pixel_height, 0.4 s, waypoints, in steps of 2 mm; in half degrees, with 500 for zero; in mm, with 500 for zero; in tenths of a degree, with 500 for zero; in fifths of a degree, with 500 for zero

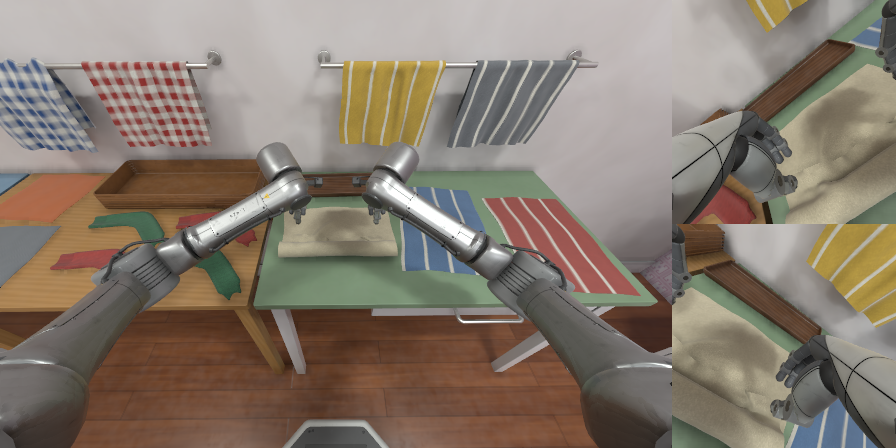R 117 525 543, 0 98 -18, 1 18 98, 27, tips 15 29 134, 25 72 135, 7 72 135, -11 73 131. L -109 525 543, -1 98 -17, 0 -17 -98, 27, tips 15 -30 134, 25 -73 136, 7 -72 135, -11 -73 132. Base. Head 0 46. Camera 1427, 0 72 69, 100 0 0

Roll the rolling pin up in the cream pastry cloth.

R374214451500500500499t500500500i500500500m500500500r500500500 L298214451500500500510t515425467i504422472m498411480r493421479 B500500500
